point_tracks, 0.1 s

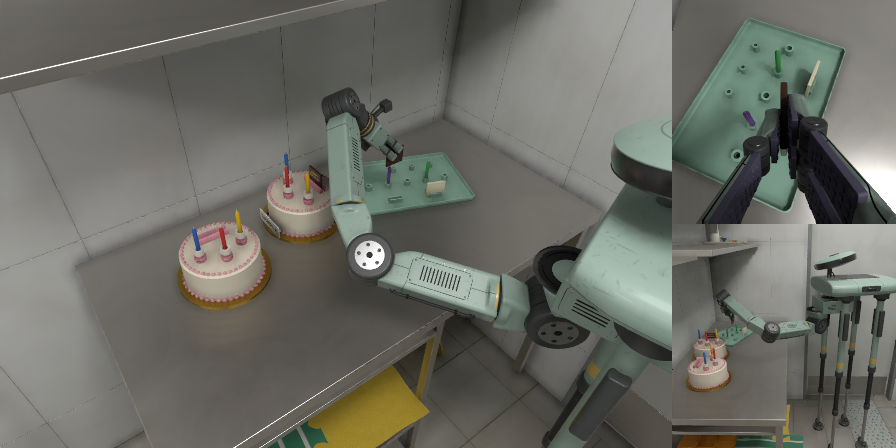R 149 -196 1290, 56 28 78, 58 54 -61, 5. Base. Camera 897, 0 -75 -67
0: (368.5, 129.6, 1.197)
1: (388.3, 147.0, 1.298)
2: (394.4, 151.2, 1.283)
base: (0.000, 0.000, 0.000)

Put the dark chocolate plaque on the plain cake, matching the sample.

0: (367.8, 125.4, 1.171)
1: (385.1, 141.5, 1.277)
2: (390.9, 144.5, 1.267)
